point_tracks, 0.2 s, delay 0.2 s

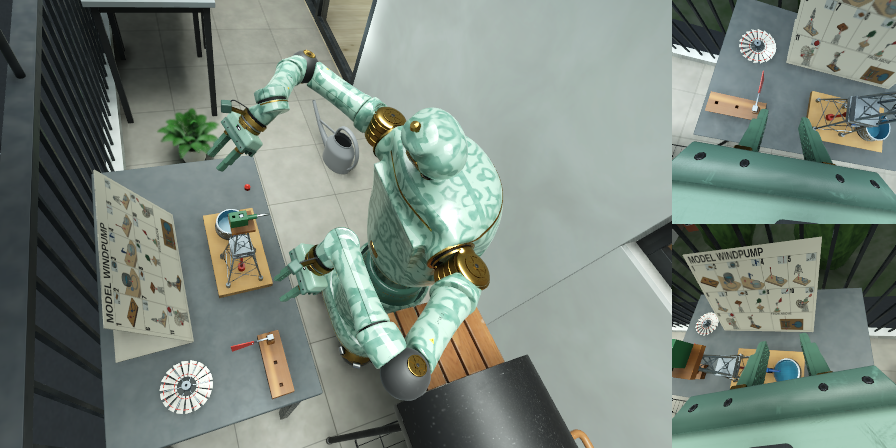R -308 -168 1024, -72 64 27, -54 -76 35, 43. L -130 155 965, -68 53 50, -32 -84 44, 44. Base. Camera 1144, 20 -52 -83
0: (247.2, 125.9, 0.992)
1: (222.0, 167.1, 1.013)
2: (211.3, 149.8, 1.036)
10: (314.0, 263.2, 0.905)
11: (278.4, 274.9, 0.979)
12: (285.2, 298.5, 0.951)
base: (0.000, 0.000, 0.000)

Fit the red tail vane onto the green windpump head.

10: (310.8, 297.9, 0.951)
11: (278.1, 307.0, 1.027)
12: (284.8, 330.3, 0.999)
